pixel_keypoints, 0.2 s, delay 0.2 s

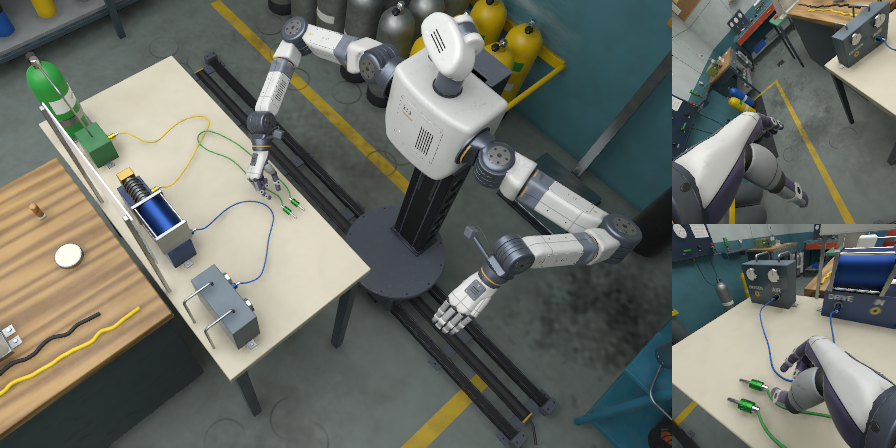R -205 -104 1741, 45 73 51, -64 66 -39, 15, tips 15 26 124, 15 68 125, 6 44 75, -10 41 66, -22 39 60. L 291 204 1328, -6 46 88, 76 -56 34, 96, tips 15 12 123, 21 -106 124, 4 -106 125, -13 -107 122, -28 -104 102. Base. Camera 1567, 6 -46 -88

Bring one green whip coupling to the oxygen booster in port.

R418408501442445502433459500t500500500i500500500m500500500r500500499l500500500 B500500500
